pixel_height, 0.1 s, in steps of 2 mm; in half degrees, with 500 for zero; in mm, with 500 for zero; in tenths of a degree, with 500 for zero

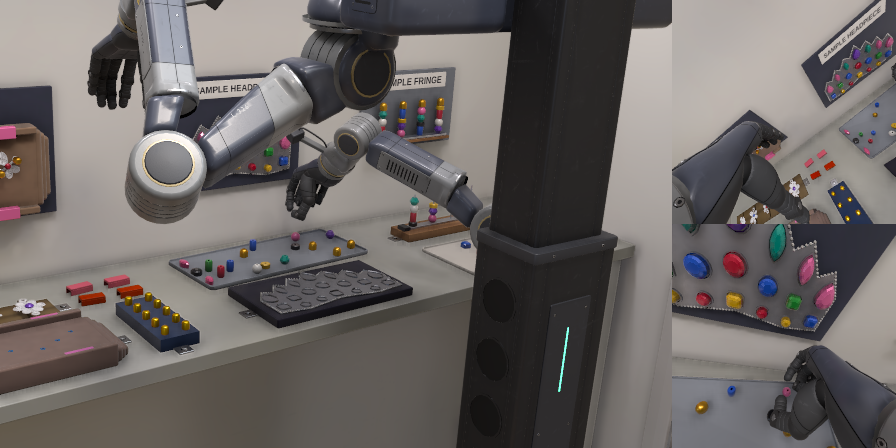R -55 549 1712, -33 94 -5, -29 -5 96, 12, tips 18 28 107, 17 66 108, 7 44 74, -10 40 66, -21 39 60. L -285 285 1377, 0 100 0, 57 0 -82, 96, tips 15 12 123, 21 -106 124, 4 -106 125, -13 -107 122, -28 -104 102. Base. Camera 1434, 2 31 95, 100 -6 0

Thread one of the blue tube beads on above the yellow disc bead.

R266224435498515507501t500499500i500500500m500500499r500500500l500500499 L133107574500500500500
